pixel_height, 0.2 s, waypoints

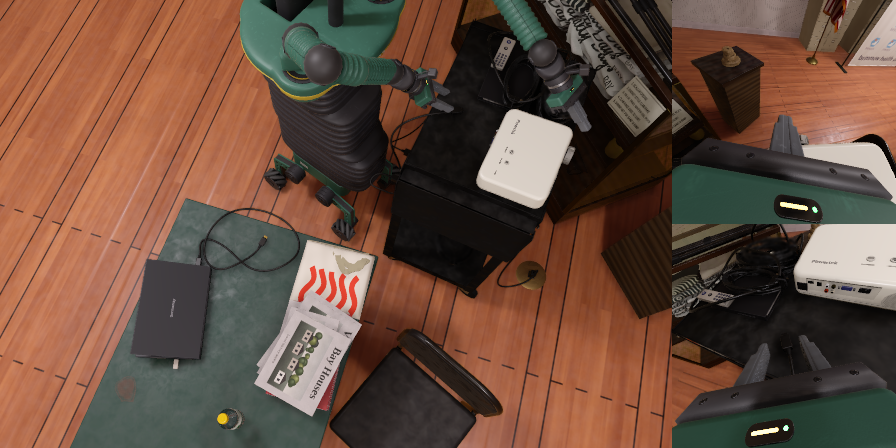R 336 1420 967, 74 67 9, 12 0 -99, 52. L 712 1337 818, 61 59 -53, -66 0 -75, 0. Base. Camera 1819, -1 93 36, 100 1 0

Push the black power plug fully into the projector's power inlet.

R446099399500500500500 L584125482500500500501 B500500500
